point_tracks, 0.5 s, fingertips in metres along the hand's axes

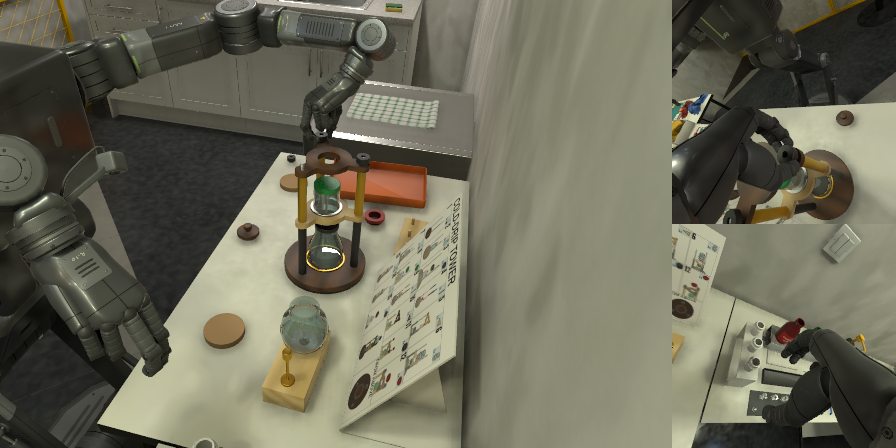R -238 137 564, -4 79 61, 83 36 -42, 69, tips 16 5 124, 21 90 125, 4 89 125, -10 40 66, -21 39 60. L -30 -193 1048, -4 80 61, 91 -22 36, 18, tips 18 -31 124, 23 -64 125, 5 -64 125, -10 -43 56, -22 -42 51. Base. Camera 803, 4 -79 -61
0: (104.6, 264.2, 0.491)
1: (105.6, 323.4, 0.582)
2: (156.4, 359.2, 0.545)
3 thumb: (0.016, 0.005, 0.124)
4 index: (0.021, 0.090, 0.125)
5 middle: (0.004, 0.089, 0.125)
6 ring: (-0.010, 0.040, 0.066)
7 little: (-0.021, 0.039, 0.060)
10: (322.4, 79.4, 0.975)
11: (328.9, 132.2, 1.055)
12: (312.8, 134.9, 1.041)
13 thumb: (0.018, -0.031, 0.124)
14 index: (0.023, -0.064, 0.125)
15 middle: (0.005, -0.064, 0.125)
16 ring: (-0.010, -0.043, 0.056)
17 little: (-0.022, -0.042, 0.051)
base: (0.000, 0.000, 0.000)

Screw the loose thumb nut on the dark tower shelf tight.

0: (103.9, 264.6, 0.490)
1: (105.1, 323.9, 0.582)
2: (155.9, 359.7, 0.545)
3 thumb: (0.015, 0.005, 0.124)
5 middle: (0.004, 0.089, 0.126)
10: (321.7, 79.6, 0.974)
11: (325.6, 133.0, 1.051)
12: (315.5, 134.4, 1.044)
13 thumb: (0.012, -0.071, 0.103)
14 index: (0.020, -0.043, 0.116)
15 middle: (0.005, -0.046, 0.116)
16 ring: (-0.010, -0.042, 0.056)
